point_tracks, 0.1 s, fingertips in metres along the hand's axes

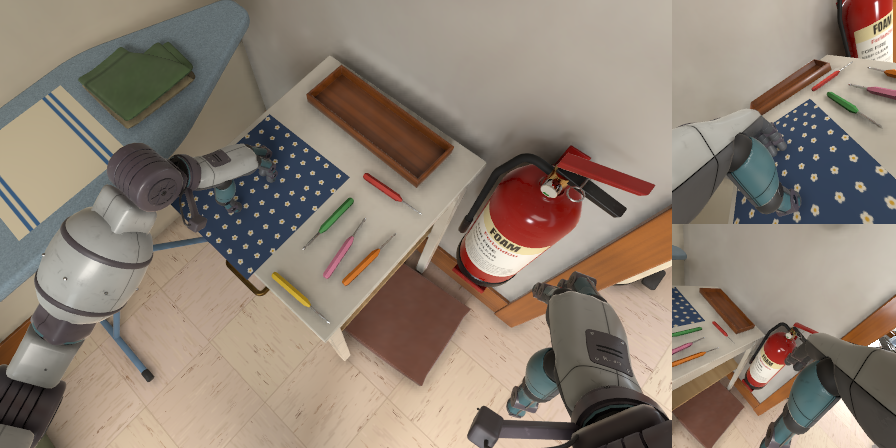R 238 147 496, 6 36 93, 41 -86 31, 119, tips 21 -14 152, 30 130 154, 6 130 154. L -175 -71 859, 11 32 94, -67 72 -17, 72, tips 21 -13 153, 30 -105 155, 6 -105 155. Base. Camera 782, -6 -37 -93
0: (583.3, 334.1, 0.385)
1: (518.1, 403.4, 0.475)
2: (548.4, 292.7, 0.518)
3 thumb: (0.021, -0.014, 0.152)
4 index: (0.030, 0.130, 0.154)
5 middle: (0.006, 0.130, 0.154)
10: (230.5, 162.2, 0.747)
11: (234.6, 204.7, 0.852)
12: (265.8, 173.3, 0.867)
13 thumb: (0.021, -0.013, 0.153)
14 index: (0.030, -0.105, 0.155)
15 middle: (0.006, -0.105, 0.155)
base: (0.000, 0.000, 0.000)

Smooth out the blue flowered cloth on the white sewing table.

0: (582.8, 333.2, 0.385)
1: (517.9, 402.7, 0.475)
2: (548.2, 292.2, 0.518)
5 middle: (0.006, 0.130, 0.155)
10: (230.1, 164.7, 0.751)
11: (233.4, 207.6, 0.856)
12: (266.5, 174.3, 0.872)
13 thumb: (0.021, -0.006, 0.153)
15 middle: (0.006, -0.105, 0.154)
